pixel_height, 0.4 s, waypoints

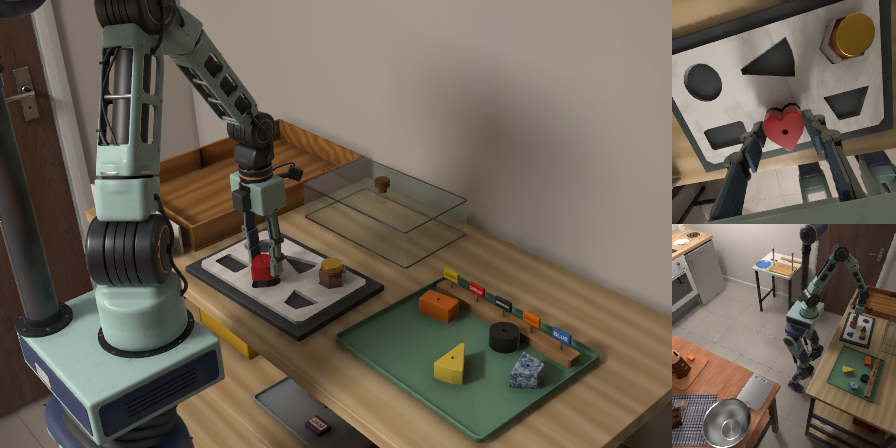R -183 875 1422, 0 100 0, 69 0 -72, 55. Base. Camera 947, -2 49 87, 100 5 0

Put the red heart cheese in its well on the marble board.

R265266053500500500497 B500500500
